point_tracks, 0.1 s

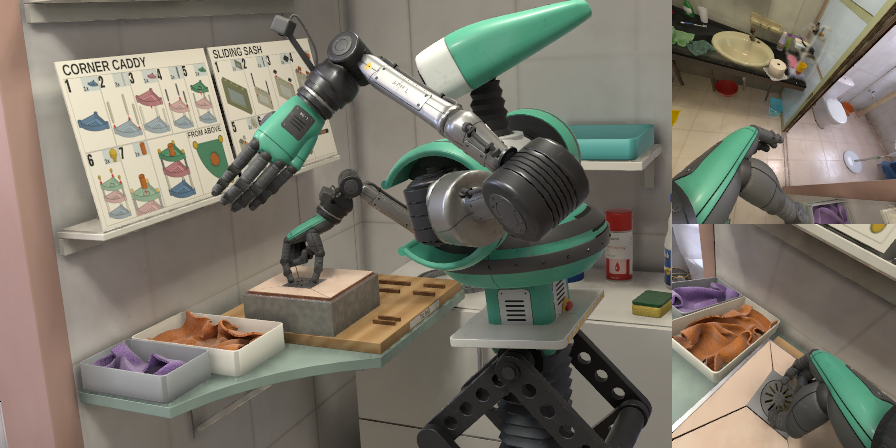R -71 111 1886, 2 100 0, -95 2 32, 25, tips 15 19 125, 15 73 126, 7 44 67, -10 41 59, -22 40 54. L -137 -77 1253, -60 49 63, 31 -58 75, 96, tips 15 12 123, 21 -106 124, 4 -106 125, -13 -107 122, -28 -104 102. Base. Camera 1472, -7 -97 -22
0: (300.5, 218.9, 1.887)
1: (311.3, 275.7, 1.879)
2: (291.6, 275.6, 1.893)
3: (0.015, 0.019, 0.125)
4: (0.015, 0.073, 0.126)
5: (0.007, 0.044, 0.067)
6: (-0.010, 0.041, 0.059)
7: (-0.022, 0.040, 0.054)
10: (286.6, 119.8, 1.178)
11: (253.5, 146.7, 1.297)
12: (221.2, 190.7, 1.209)
13: (0.015, 0.012, 0.123)
14: (0.021, -0.106, 0.124)
15: (0.004, -0.106, 0.125)
16: (-0.013, -0.107, 0.122)
17: (-0.028, -0.104, 0.102)
base: (0.000, 0.000, 0.000)

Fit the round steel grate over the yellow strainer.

0: (300.4, 219.0, 1.887)
1: (313.2, 275.7, 1.877)
2: (289.7, 275.7, 1.895)
3: (0.015, 0.013, 0.125)
4: (0.015, 0.080, 0.126)
5: (0.007, 0.044, 0.073)
6: (-0.010, 0.040, 0.066)
7: (-0.021, 0.039, 0.059)
10: (286.6, 119.8, 1.178)
11: (253.4, 146.7, 1.297)
12: (221.1, 190.7, 1.209)
